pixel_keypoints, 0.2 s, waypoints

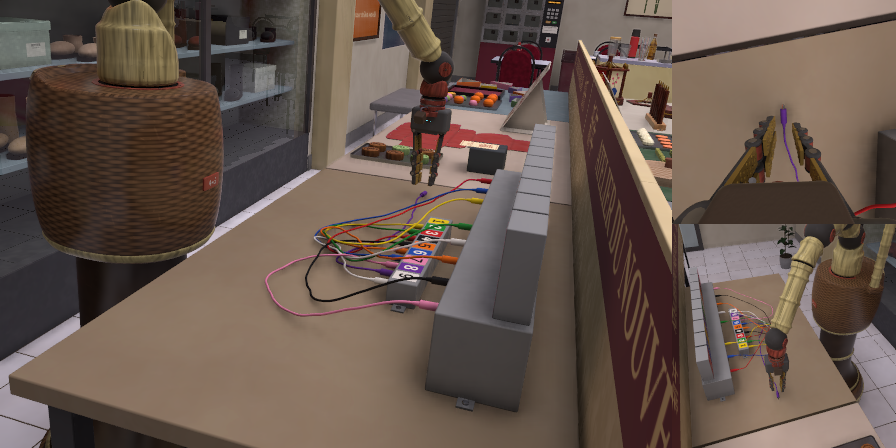R 229 -122 1665, -6 94 34, 90 20 -40, 26. Base. Camera 486, 7 -94 -34

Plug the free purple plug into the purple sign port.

R592365502579431501593435503 B500500500
